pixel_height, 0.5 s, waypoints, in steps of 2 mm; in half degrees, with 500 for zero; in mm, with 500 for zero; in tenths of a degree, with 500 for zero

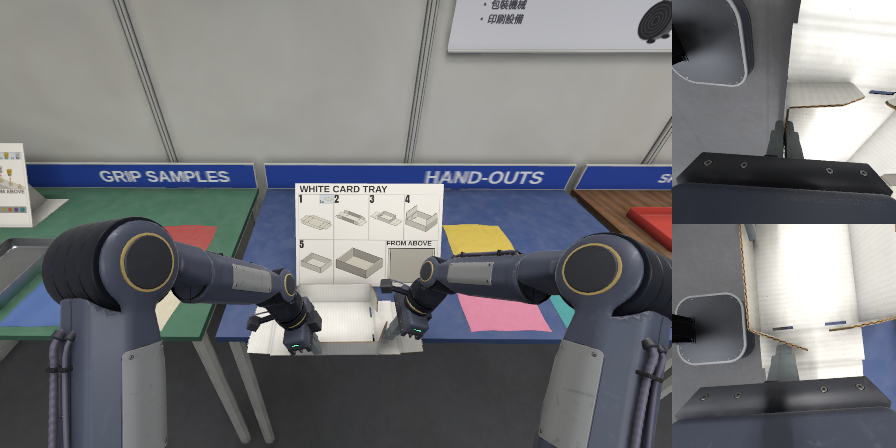R 133 681 448, -38 93 0, 0 0 100, 0. L -46 677 409, 34 94 0, 0 0 100, 2. Base. Camera 1511, 0 61 80, 100 0 0

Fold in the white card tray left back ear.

R384331415500500500500 L316347417500501500498 B500500500
